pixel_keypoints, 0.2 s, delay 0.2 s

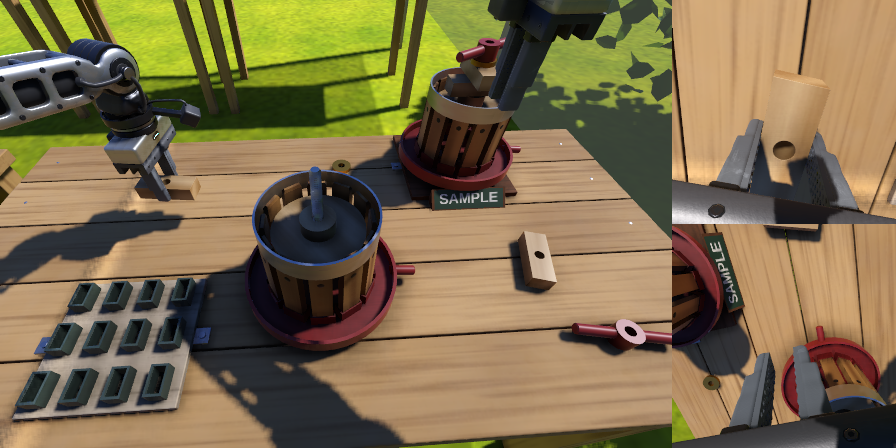R 194 -150 364, 1 66 75, 6 75 -66, 18. L -304 -68 576, 0 66 76, -6 75 -65, 36. Base. Head -3 49. Camera 465, 0 -65 -76

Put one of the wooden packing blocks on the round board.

R722120500 L331285389359399427362387389 B500500500 E499500
